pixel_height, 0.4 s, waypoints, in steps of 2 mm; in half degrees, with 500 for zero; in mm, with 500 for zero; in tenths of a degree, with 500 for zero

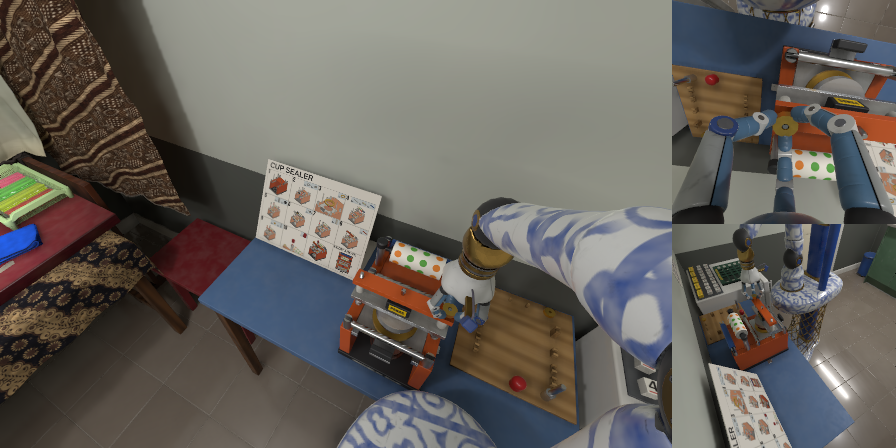R 233 551 287, 0 100 0, -66 0 75, 21, tips 0 -18 145, 19 7 146, -16 11 146. Base. Camera 1604, 0 72 69, 100 0 0

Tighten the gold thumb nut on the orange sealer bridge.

R450307527501604500485t500521488i467491480m526482480 B500500500
